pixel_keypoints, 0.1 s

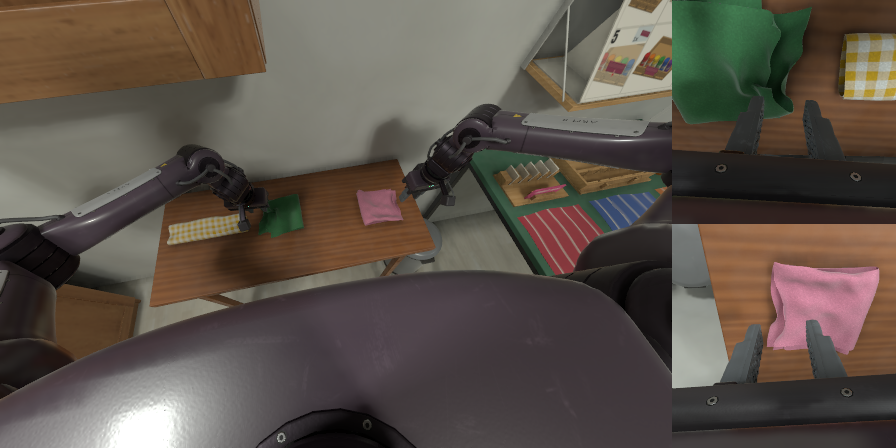R 228 -86 698, -17 34 92, -94 21 -25, 37. L -253 -50 725, -3 20 98, -99 10 -5, 34. Base. Head -12 63. Camera 1456, 0 -45 -89

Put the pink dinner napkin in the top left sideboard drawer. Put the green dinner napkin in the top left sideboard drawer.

R593426500 L411449484414472485434468486 B500500500
